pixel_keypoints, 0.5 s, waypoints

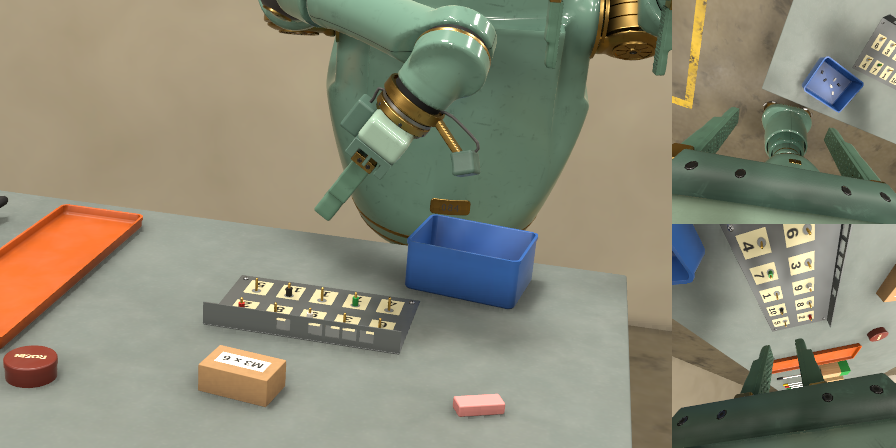R -4 -25 1205, -58 71 40, -23 33 -91, 30. L 301 -184 1253, -6 93 35, -100 -7 3, 110. Camera 522, 6 -93 -35

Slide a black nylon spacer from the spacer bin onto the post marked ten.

done
